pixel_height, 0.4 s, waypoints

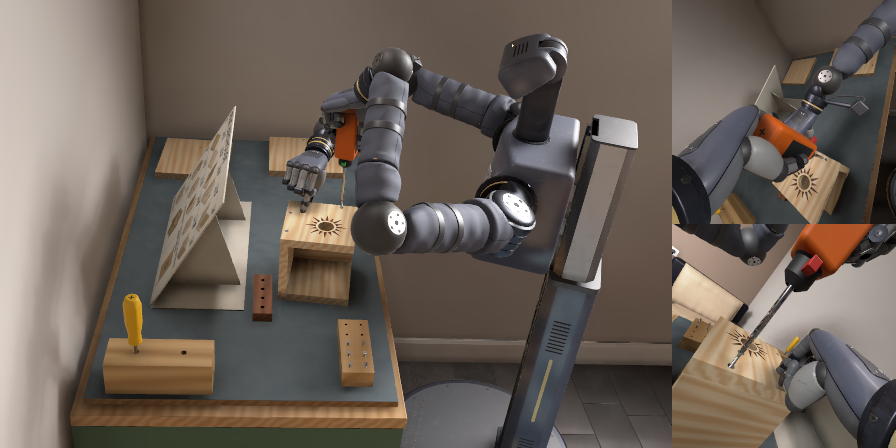R 0 915 1436, -20 76 -62, -22 -65 -73, 0, tips 21 44 80, 17 50 125, 6 44 74, -10 40 66, -22 38 60. L 73 750 1445, 0 100 1, 77 1 -63, 32, tips 32 -22 124, 22 -72 126, 5 -65 124, -10 -43 56, -22 -42 51. Base. Camera 1093, 4 55 83, 100 -8 0

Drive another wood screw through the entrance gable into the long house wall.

R302210168501500499500t500500500i504481492m500500500r500500500l500500501 L342139339499500499485t494467489i499518496m500513495r500500500l501501501
